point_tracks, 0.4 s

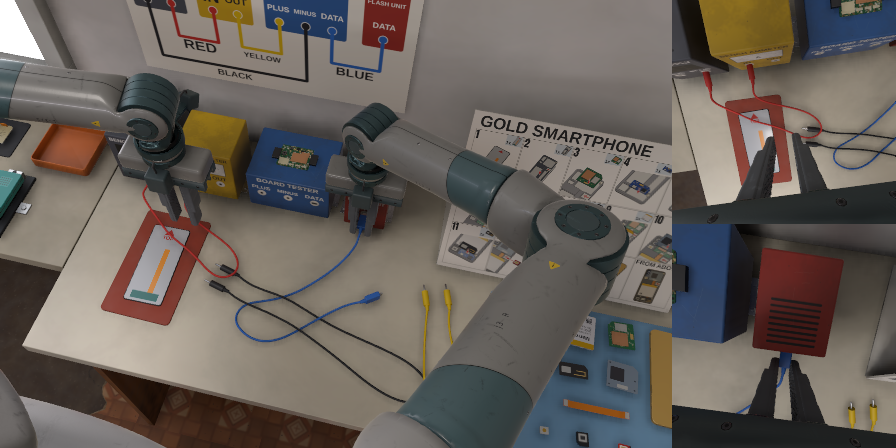R 47 5 1098, -3 54 84, 97 21 -10, 16. L -254 -17 1008, -2 53 85, 97 20 -10, 25. Base. Camera 985, 2 -53 -85
0: (364.8, 187.2, 0.997)
1: (350.8, 223.4, 1.100)
2: (369.8, 227.5, 1.096)
10: (169.6, 170.1, 0.906)
11: (197.3, 215.8, 1.006)
12: (172.1, 210.4, 1.010)
base: (0.000, 0.000, 0.000)

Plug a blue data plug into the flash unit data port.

0: (365.2, 186.1, 1.001)
1: (355.4, 222.8, 1.103)
2: (366.2, 225.2, 1.101)
10: (169.5, 170.1, 0.906)
11: (197.1, 215.8, 1.006)
12: (171.9, 210.5, 1.010)
